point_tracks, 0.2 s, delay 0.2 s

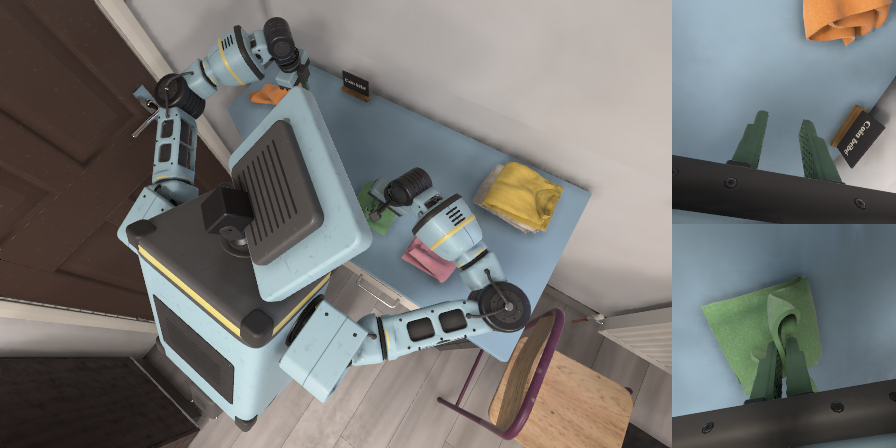R 121 -60 930, -25 12 96, -81 -56 -14, 6. L -105 -415 1002, 19 26 95, 42 -90 16, 34. Base. Camera 1746, -10 -38 -92
0: (393.9, 193.9, 0.815)
1: (379.9, 205.2, 0.932)
2: (372.7, 200.0, 0.928)
10: (289.4, 63.2, 0.889)
11: (305.5, 84.3, 1.007)
12: (298.1, 98.3, 0.998)
base: (0.000, 0.000, 0.000)

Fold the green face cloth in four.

0: (398.4, 198.6, 0.821)
1: (382.8, 208.3, 0.938)
2: (375.9, 203.2, 0.934)
10: (289.4, 63.2, 0.888)
11: (305.4, 84.2, 1.006)
12: (298.1, 98.3, 0.998)
